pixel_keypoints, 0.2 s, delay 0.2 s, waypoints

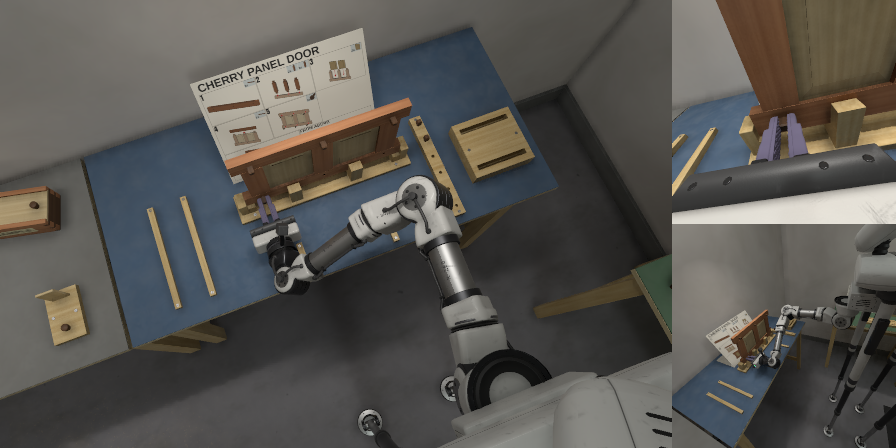R -178 -53 1211, -35 -82 45, 93 -34 10, 11. Base. Camera 1228, 0 -28 -96

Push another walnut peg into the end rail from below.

R441524501425466502431462501 B500500500
